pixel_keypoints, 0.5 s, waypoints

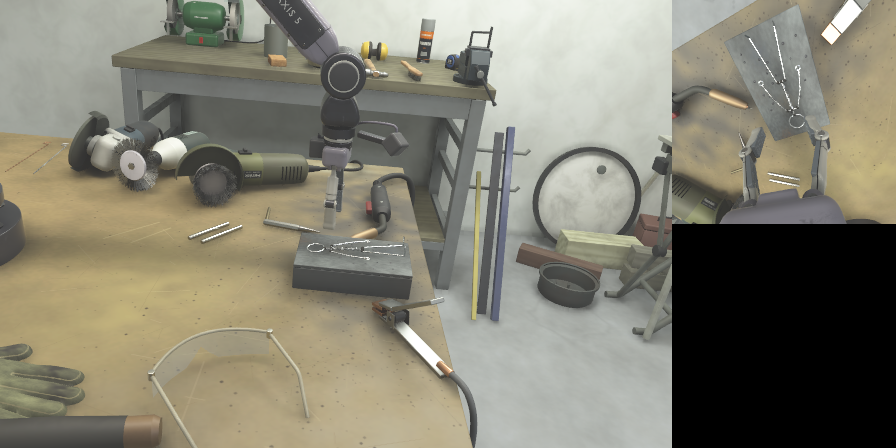R -4 -19 800, -6 90 44, -17 43 -89, 51. Camera 424, 8 -90 -43

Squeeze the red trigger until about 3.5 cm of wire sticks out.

R510333568530428568492461577
